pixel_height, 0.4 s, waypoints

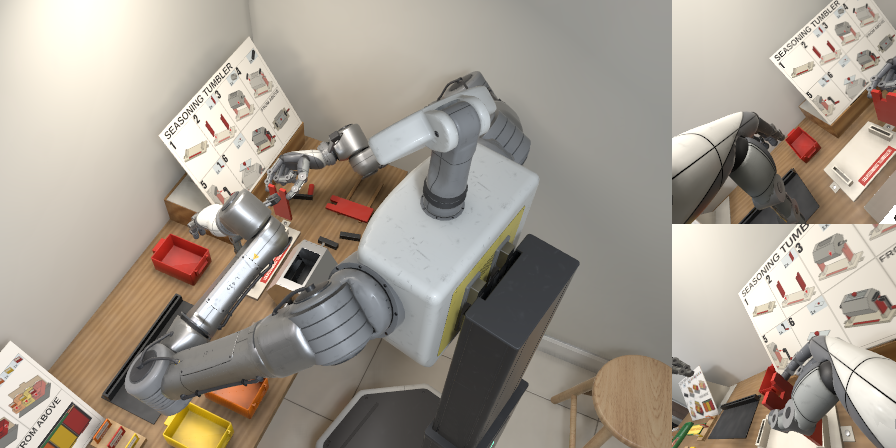R -153 1325 1116, -44 28 -85, -87 9 48, 29, tips 13 18 134, 17 78 135, 7 48 68, -11 47 60. L -254 1216 874, 0 100 0, 78 0 -63, 104, tips 9 10 133, 25 -112 135, 6 -113 135, -11 -113 131. Base. Camera 1499, 0 80 60, 100 0 0

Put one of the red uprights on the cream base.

R274196158496494509485t500518497i502482496m500499500r500499500 L223241283500500500500 B500500500
